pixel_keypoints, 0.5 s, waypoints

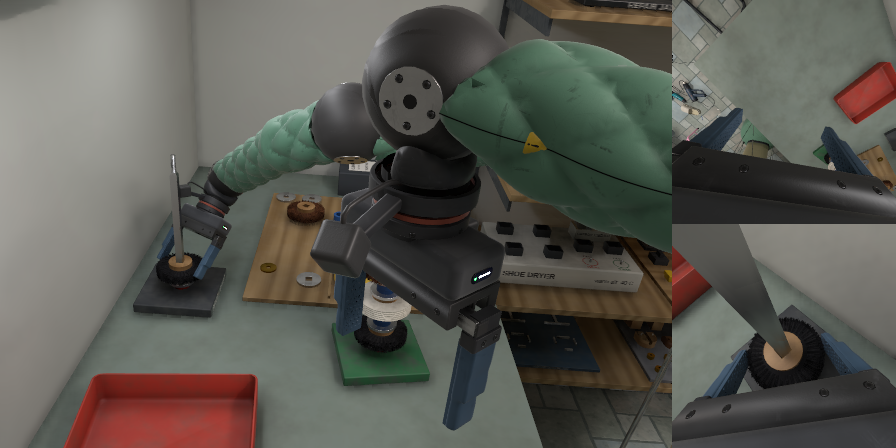R -325 84 1270, -44 88 -19, -82 -31 47, 99. L 48 101 453, -6 88 48, -61 -41 68, 110. Base. Camera 777, 6 -88 -48

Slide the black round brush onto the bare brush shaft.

R373489503364577505328550501 L583491500509635500627781500 B500500500
